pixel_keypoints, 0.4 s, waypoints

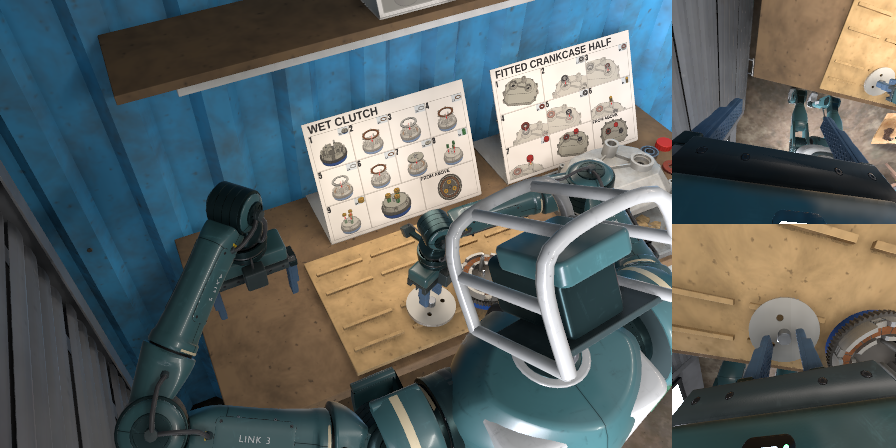R 203 152 1307, 6 68 73, 68 -56 47, 34. L -125 119 982, 6 68 73, 92 -32 22, 110. Base. Camera 1126, -6 -68 -73

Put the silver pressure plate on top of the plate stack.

R596557507585620507600597507 L410535501459587501383629500 B499500500
